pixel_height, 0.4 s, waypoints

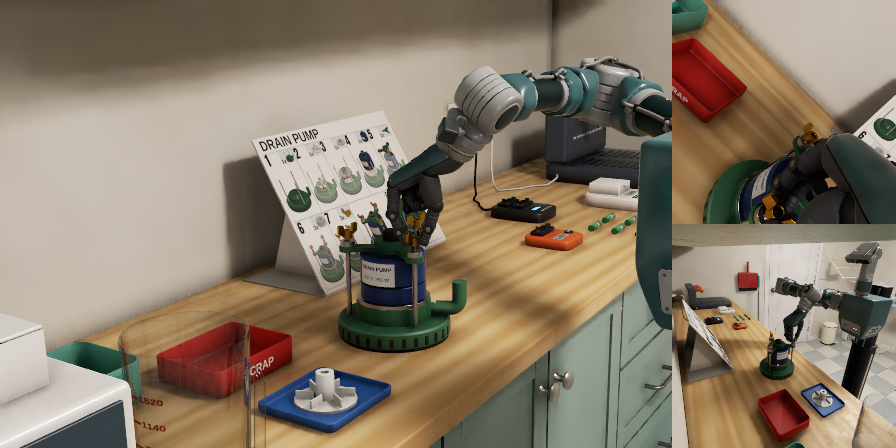R 102 353 1305, 1 100 0, -88 1 47, 9, tips 15 34 124, 24 58 126, 6 57 126, -10 40 61, -21 39 55. Camera 523, -1 25 97, 100 3 0

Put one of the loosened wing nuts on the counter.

R425210196500498500491t501508498i499495499m500497499r500501497l500501497
